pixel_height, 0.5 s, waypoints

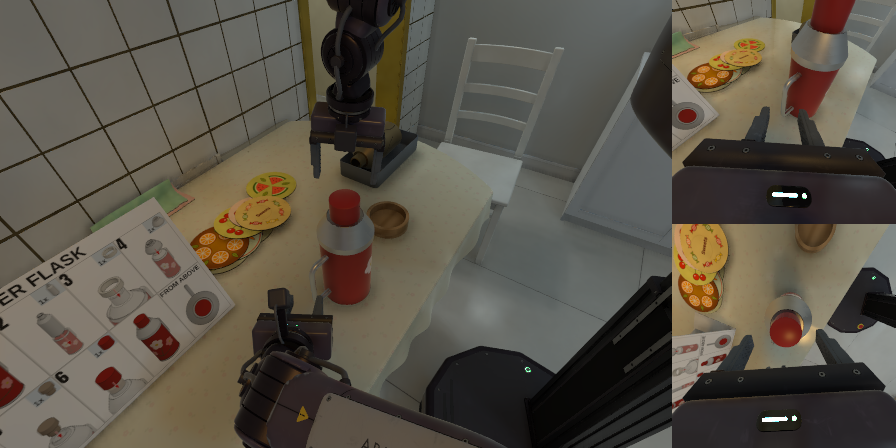R 2 356 497, -7 100 7, 99 8 -14, 90. L -76 507 328, 4 47 88, 100 1 -6, 40. Base. Camera 689, -3 70 72, 100 4 0

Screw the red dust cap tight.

R363156361521404513500 L301309199500501500500 B500500500
